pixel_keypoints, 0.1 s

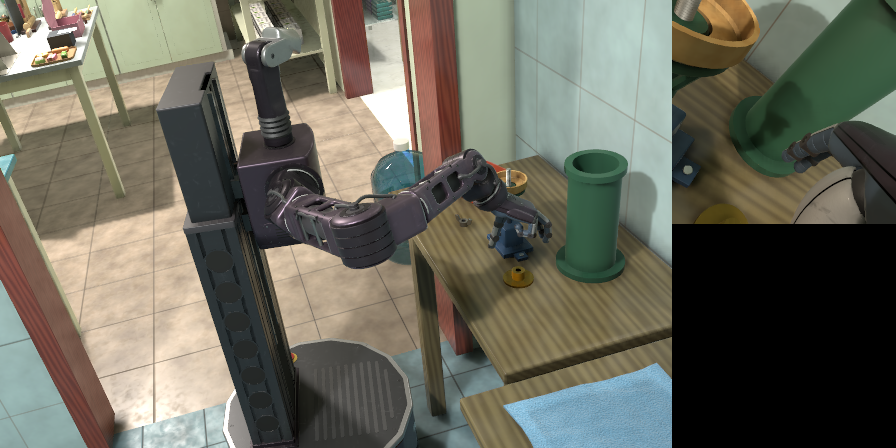R 348 30 1298, 15 84 53, 99 -16 -3, 81, tips 13 -10 103, 20 89 104, 5 90 105, -8 34 55, -18 32 50. Base. Camera 856, -15 -84 -53

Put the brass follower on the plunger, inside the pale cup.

R679450503654536504706524503t500500499i500500500m500500500r500501500l499500499 B500500500
